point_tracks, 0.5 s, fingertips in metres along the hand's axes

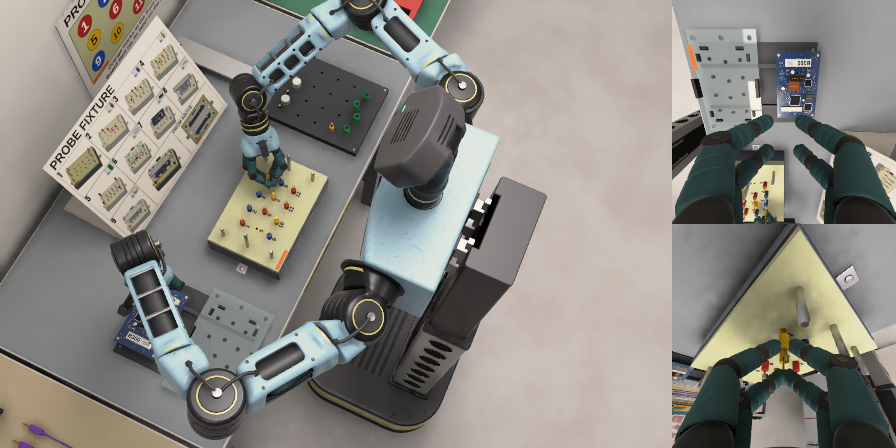R -152 -104 1743, 14 75 64, 94 -31 16, 5, tips 19 -9 130, 19 11 131, -19 5 130, -19 -4 130. L -354 130 1537, -4 36 93, -90 -42 12, 22, tips 19 19 131, 19 -19 131, -19 -19 131, -19 19 131. Base. Camera 1672, 4 -36 -93
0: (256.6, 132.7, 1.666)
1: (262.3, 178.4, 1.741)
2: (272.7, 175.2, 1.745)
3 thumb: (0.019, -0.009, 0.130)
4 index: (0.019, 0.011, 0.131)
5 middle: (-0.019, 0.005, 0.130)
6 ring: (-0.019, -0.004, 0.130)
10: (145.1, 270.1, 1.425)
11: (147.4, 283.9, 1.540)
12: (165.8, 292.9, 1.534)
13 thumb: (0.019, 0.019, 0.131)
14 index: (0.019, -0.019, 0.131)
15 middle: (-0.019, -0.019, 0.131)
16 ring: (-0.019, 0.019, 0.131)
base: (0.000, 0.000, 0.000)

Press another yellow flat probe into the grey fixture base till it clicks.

0: (256.4, 136.1, 1.679)
1: (263.0, 181.0, 1.755)
2: (271.4, 178.4, 1.758)
3 thumb: (0.019, 0.018, 0.113)
4 index: (0.019, -0.032, 0.096)
5 middle: (-0.019, -0.032, 0.098)
6 ring: (-0.019, 0.032, 0.097)
10: (145.2, 270.0, 1.425)
11: (147.4, 283.9, 1.539)
12: (165.8, 292.9, 1.534)
13 thumb: (0.019, 0.019, 0.132)
